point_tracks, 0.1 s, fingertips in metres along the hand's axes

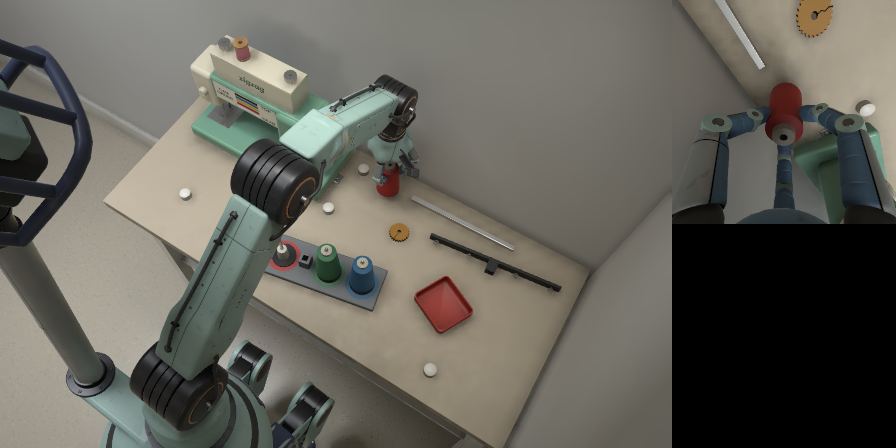R 120 -123 1337, 6 43 90, -100 0 7, 35, tips 0 -25 146, 23 14 146, -21 13 146. Base. Camera 1230, -3 -46 -89
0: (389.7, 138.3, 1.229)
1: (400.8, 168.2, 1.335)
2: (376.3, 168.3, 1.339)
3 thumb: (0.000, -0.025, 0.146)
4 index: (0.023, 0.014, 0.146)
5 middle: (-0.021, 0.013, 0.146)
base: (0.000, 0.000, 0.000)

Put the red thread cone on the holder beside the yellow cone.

0: (382.0, 134.5, 1.196)
1: (390.7, 166.0, 1.302)
2: (372.3, 165.3, 1.306)
3 thumb: (0.000, -0.014, 0.142)
4 index: (0.010, 0.006, 0.141)
5 middle: (-0.009, 0.005, 0.141)
